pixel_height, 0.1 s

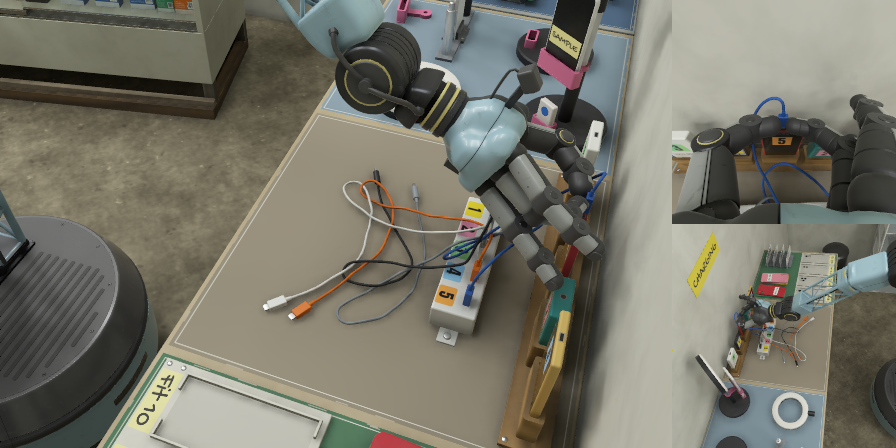R 279 548 544, 84 39 -37, -40 -1 -92, 5, tips 0 -16 159, 30 95 176, 0 12 161, -30 103 173. Camera 721, 0 73 68, 100 1 0

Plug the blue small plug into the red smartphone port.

R581202169500500500495t500523483i500500500m500465472r500505497
